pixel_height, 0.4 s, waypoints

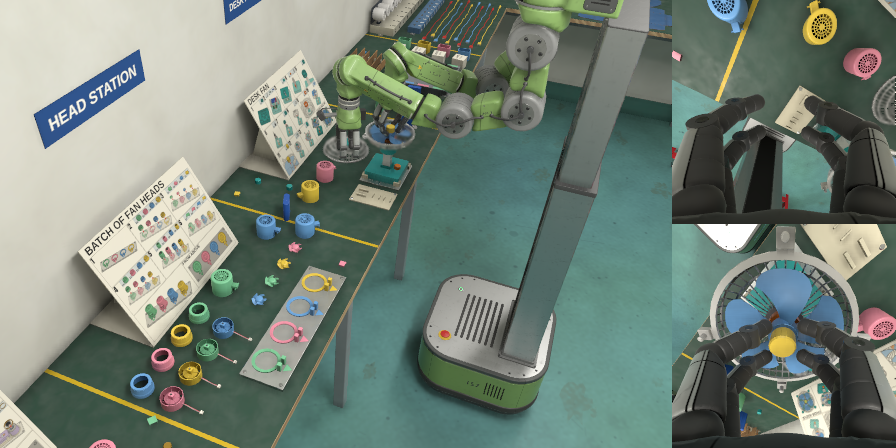R 203 1013 1710, -1 99 11, -91 4 -42, 24, tips 19 -19 147, 18 22 147, -18 21 147, -18 -21 147. L 58 978 1513, 0 100 0, -13 0 99, 39, tips 18 28 146, 18 -27 147, -18 -28 146, -18 28 147. Base. Camera 1197, 2 64 77, 100 -3 0

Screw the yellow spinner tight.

R390126185494486499497t500500500i500497500m500498500r500501500 L346149219500500500501t500500501i500501500m500500500r500500499 B501501500
